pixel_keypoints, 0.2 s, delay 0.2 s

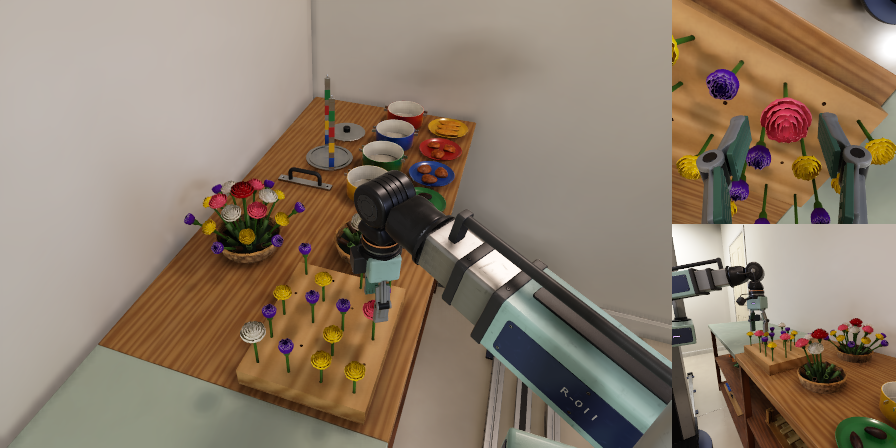R 71 138 879, -1 77 64, 19 63 -75, 55. Camera 773, 1 -77 -64

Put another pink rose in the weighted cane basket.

R542556515532604513543652514
